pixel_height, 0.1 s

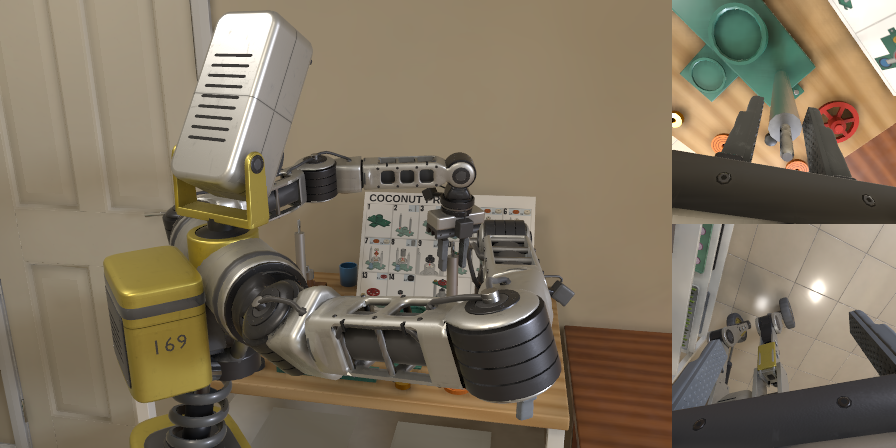R 205 505 837, 0 100 0, 37 0 -93, 110. L 230 530 1381, -4 99 11, 94 0 35, 36. Base. Camera 720, -1 30 95, 100 3 0

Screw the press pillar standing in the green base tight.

R497386214 L451263187490500496500 B500500500
